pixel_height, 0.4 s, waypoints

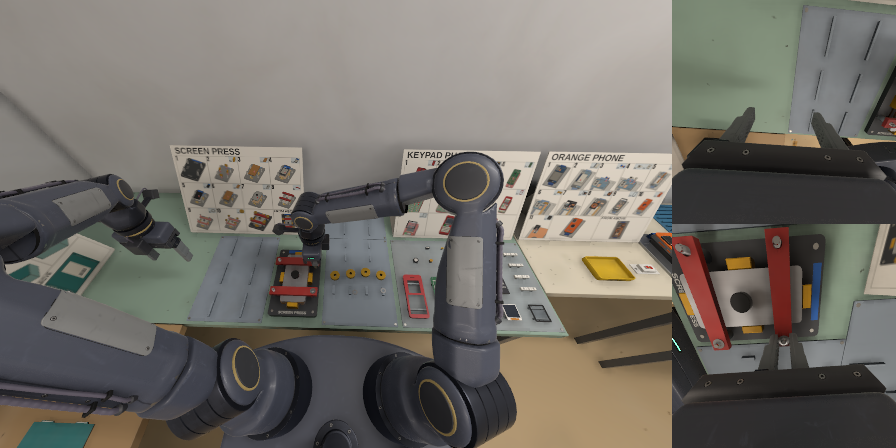R -63 609 342, -1 100 0, 0 0 100, 15. L -441 524 304, 0 100 -1, 100 0 -4, 82. Base. Camera 665, 0 79 62, 100 0 0

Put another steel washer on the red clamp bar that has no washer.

R314258055500500500513 L170255141 B500500500
